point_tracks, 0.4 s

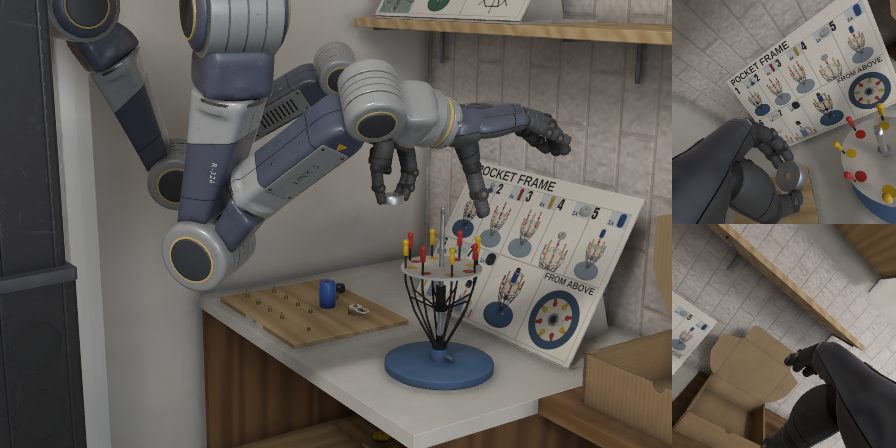R 216 -58 1146, 50 73 46, 72 -65 24, 96, tips 15 -12 123, 21 106 124, 4 106 125, -13 107 122, -28 104 102. L 91 -50 1554, 0 97 24, -70 17 -70, 32, tips 15 -23 124, 24 -70 125, 6 -69 125, -10 -42 56, -22 -42 51. Base. Camera 597, 0 -97 -24
0: (470.7, 96.7, 1.090)
1: (481.6, 206.4, 1.132)
2: (546.1, 144.8, 1.160)
3: (0.015, -0.012, 0.123)
4: (0.021, 0.106, 0.124)
5: (0.004, 0.106, 0.125)
6: (-0.013, 0.107, 0.122)
7: (-0.028, 0.104, 0.102)
10: (392.0, 119.6, 1.525)
11: (380.2, 195.1, 1.536)
12: (401.0, 190.4, 1.572)
13: (0.015, -0.023, 0.124)
14: (0.024, -0.070, 0.125)
15: (0.006, -0.069, 0.125)
16: (-0.010, -0.042, 0.056)
17: (-0.022, -0.042, 0.051)
base: (0.000, 0.000, 0.000)

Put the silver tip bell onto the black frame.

0: (470.9, 96.9, 1.090)
1: (481.9, 206.7, 1.132)
2: (546.4, 144.9, 1.160)
10: (431.4, 102.1, 1.456)
11: (422.6, 180.7, 1.471)
12: (435.6, 177.2, 1.499)
13: (0.016, -0.037, 0.121)
14: (0.023, -0.062, 0.123)
15: (0.006, -0.062, 0.123)
16: (-0.010, -0.043, 0.056)
17: (-0.021, -0.041, 0.051)
